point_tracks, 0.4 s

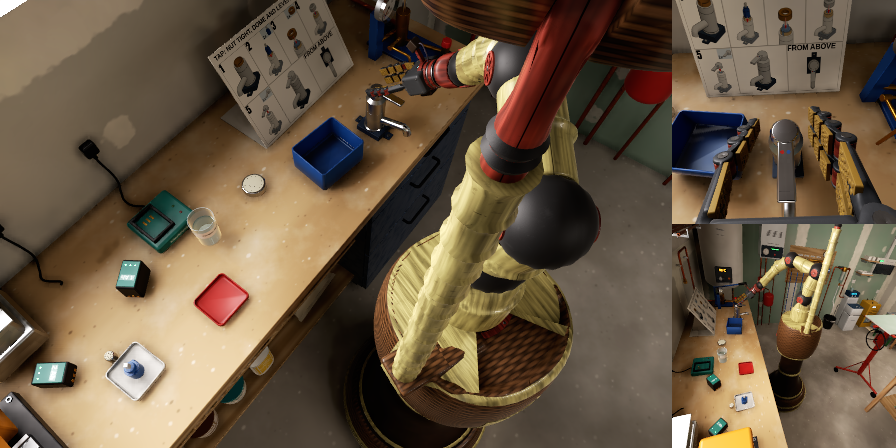R 118 -370 1281, -61 -11 79, 61 -70 37, 64. Base. Camera 2048, -2 -47 -88
0: (413.2, 76.4, 1.186)
1: (370.6, 91.9, 1.265)
2: (388.9, 73.1, 1.297)
base: (0.000, 0.000, 0.000)

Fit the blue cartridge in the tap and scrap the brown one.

0: (412.7, 77.7, 1.191)
1: (370.4, 92.8, 1.270)
2: (388.5, 74.4, 1.301)
